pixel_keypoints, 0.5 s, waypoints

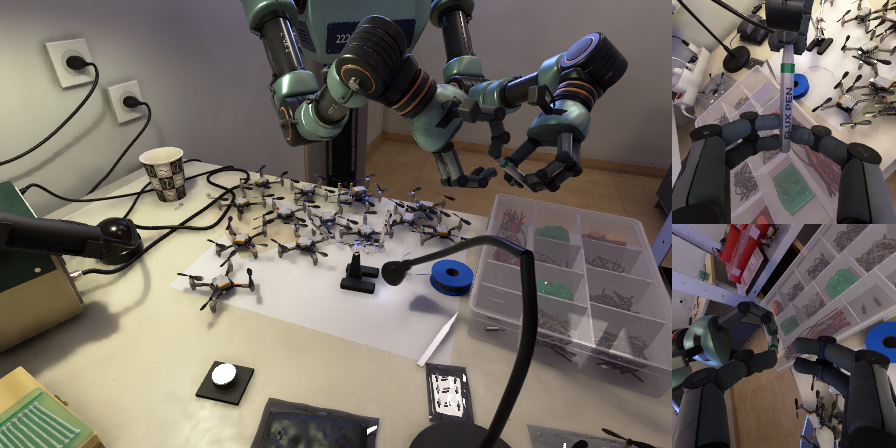R 229 -84 542, 79 52 32, -54 84 -5, 15, tips 0 -15 126, 12 17 130, -12 17 130. L 288 -56 574, -52 85 -11, -40 -12 91, 6, tips 0 13 128, 12 -10 131, -12 -10 129. Camera 1134, -1 -84 -55

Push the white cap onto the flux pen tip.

R587327536655380530636423533t500487506i500504500m500504500 L717344513673436506684435514t500486491i500511494m500513492
